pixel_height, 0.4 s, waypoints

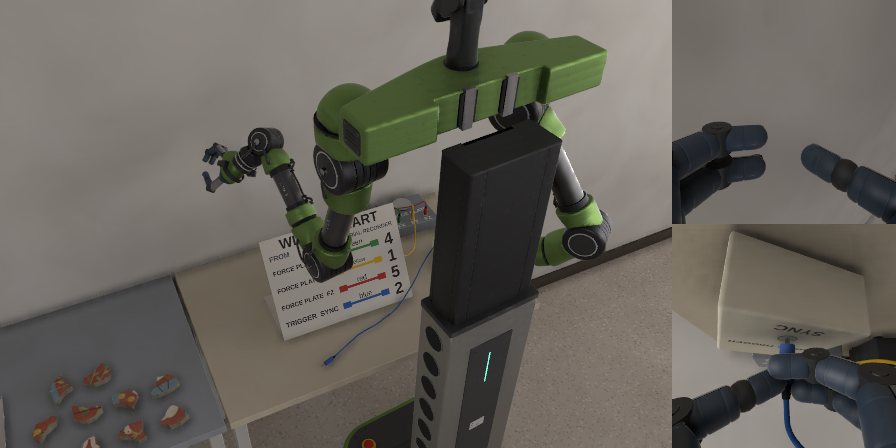R 330 1410 1547, -33 60 73, -87 11 -48, 0, tips 0 -7 129, 12 -1 127, -12 11 132. L -399 1055 1504, -77 35 53, -22 63 -74, 22, tips 0 20 129, 12 -19 131, -12 -19 130. Base. Camera 1487, -2 65 76, 100 3 0

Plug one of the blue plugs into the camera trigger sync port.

R452247067500500500500t500516489i500493494m500477482 L204166432500500500499t500501500i500500500m500499500 B500500500
